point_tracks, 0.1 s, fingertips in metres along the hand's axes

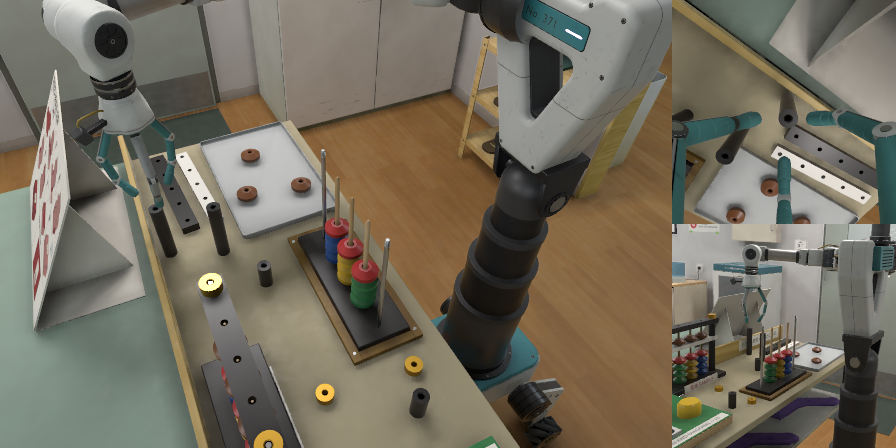R -327 -59 896, 1 70 72, -50 -62 61, 56, tips 0 -34 199, 29 17 199, -30 17 199. Base. Camera 765, 0 -70 -71
0: (132.5, 134.6, 0.810)
1: (158.4, 202.3, 0.873)
2: (146.6, 178.0, 0.919)
3 thumb: (0.000, -0.034, 0.199)
4 index: (0.029, 0.017, 0.199)
5 middle: (-0.030, 0.017, 0.199)
base: (0.000, 0.000, 0.000)

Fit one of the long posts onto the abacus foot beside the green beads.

0: (131.3, 139.8, 0.819)
1: (156.9, 206.5, 0.882)
2: (144.9, 182.2, 0.927)
4 index: (0.030, 0.017, 0.199)
